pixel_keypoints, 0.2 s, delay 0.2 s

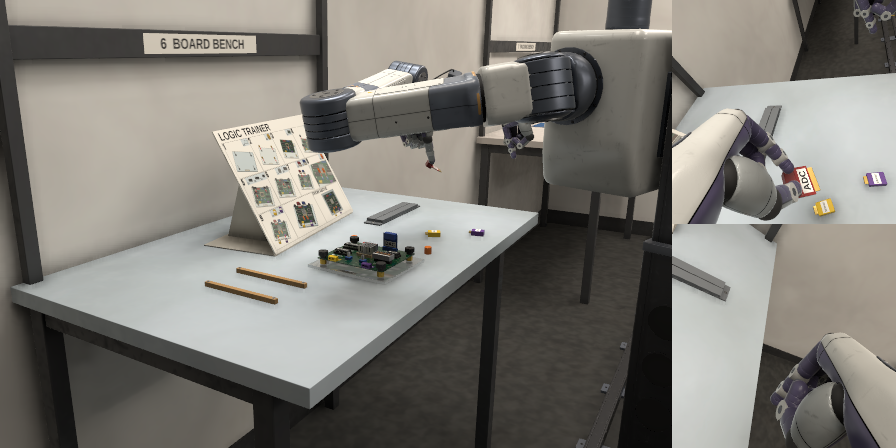R 479 -188 1678, 1 96 27, -64 -20 74, 0, tips 21 44 80, 17 47 124, 6 44 74, -10 40 66, -23 39 60. L 221 -158 1461, 29 92 26, -1 28 -96, 3, tips 15 -33 124, 16 -56 125, 7 -45 63, -10 -43 56, -22 -42 50. Base. Camera 433, 0 -96 -27

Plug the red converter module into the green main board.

R679327500t500500500i500501501m500500500r500500501l500500500 L576323484582402484584400479t501491497i501508497m500500500r500500500l500500500 B500500500
